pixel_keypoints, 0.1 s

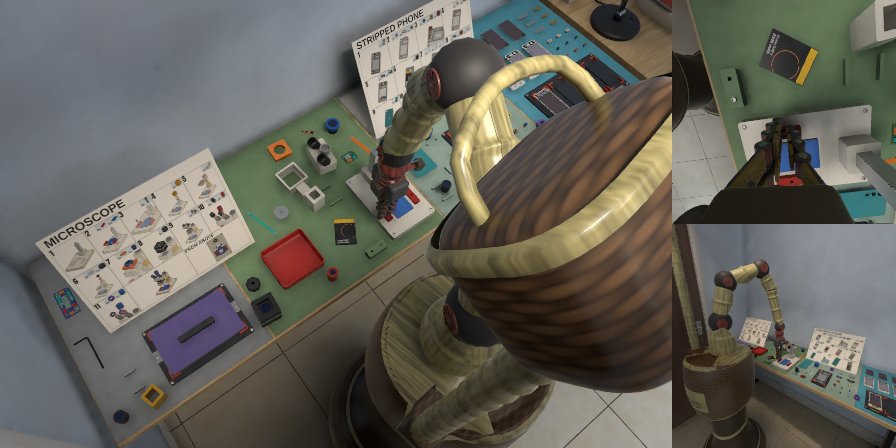R 128 -39 1423, -3 46 89, -51 -77 38, 7. Base. Camera 2092, 3 -46 -89

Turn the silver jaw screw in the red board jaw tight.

R551441501546481502545471501 B500500500
